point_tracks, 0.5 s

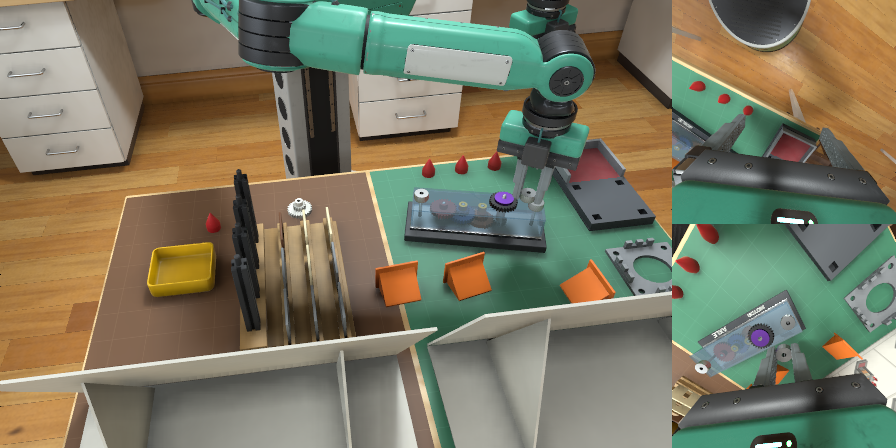R 296 -49 853, 4 73 68, 88 29 -37, 21. L 363 -277 1034, 4 73 68, 90 -32 29, 110. Camera 673, -5 -73 -68
0: (544.7, 124.0, 0.771)
1: (514.5, 187.2, 0.860)
2: (541.7, 194.5, 0.845)
10: (544.1, 10.0, 0.952)
11: (557.9, 65.4, 1.053)
12: (501.8, 82.7, 1.015)

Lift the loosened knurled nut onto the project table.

0: (560.3, 145.7, 0.767)
1: (540.2, 206.5, 0.856)
2: (543.7, 215.2, 0.841)
10: (544.0, 9.9, 0.952)
11: (557.9, 65.4, 1.053)
12: (501.8, 82.8, 1.015)
